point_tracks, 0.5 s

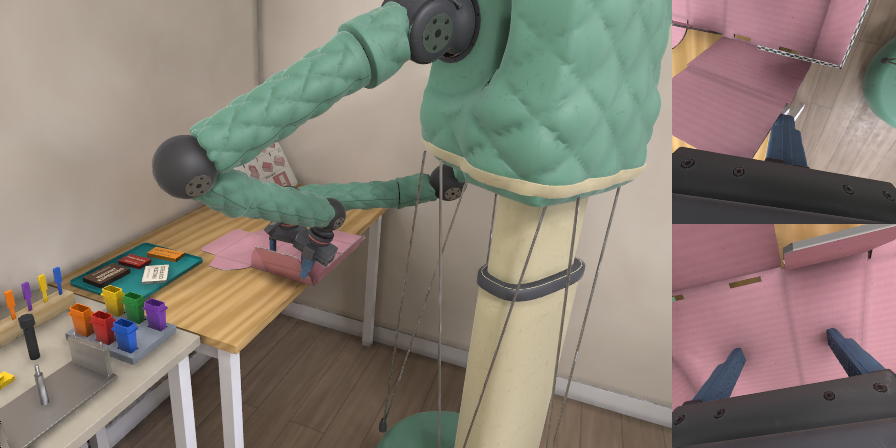R -153 117 1702, -3 92 39, -91 -19 38, 100. L -89 139 1495, -34 79 50, 84 50 -22, 0. Base. Camera 798, 3 -92 -39
0: (287.5, 225.0, 1.655)
1: (304.0, 263.3, 1.680)
2: (271.6, 255.1, 1.725)
10: (317.3, 239.3, 1.434)
11: (306.4, 274.0, 1.492)
12: (300.6, 270.3, 1.497)
base: (0.000, 0.000, 0.000)

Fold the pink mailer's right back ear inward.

0: (288.3, 226.2, 1.658)
1: (304.9, 264.3, 1.683)
2: (272.4, 256.4, 1.727)
10: (323.0, 213.0, 1.440)
11: (321.3, 253.1, 1.489)
12: (306.4, 246.1, 1.503)
base: (0.000, 0.000, 0.001)
